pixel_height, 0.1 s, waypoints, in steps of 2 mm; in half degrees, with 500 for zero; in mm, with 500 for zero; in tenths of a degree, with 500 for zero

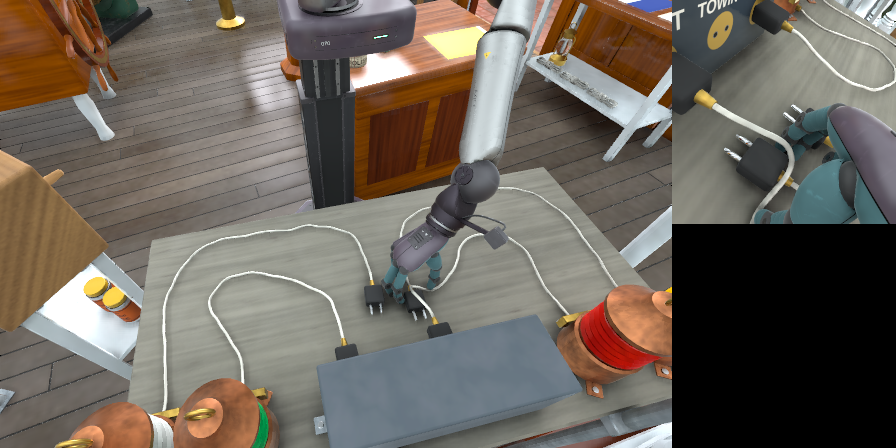R 132 609 313, 8 97 -23, -94 0 -33, 55, tips 15 12 125, 23 81 126, 6 82 125, -10 40 66, -22 40 60. Base. Camera 1477, -3 78 62, 100 4 0

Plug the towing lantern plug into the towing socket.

R412276459500500500498t501502499i500501500m500500500r500500500l501500499 B500500500
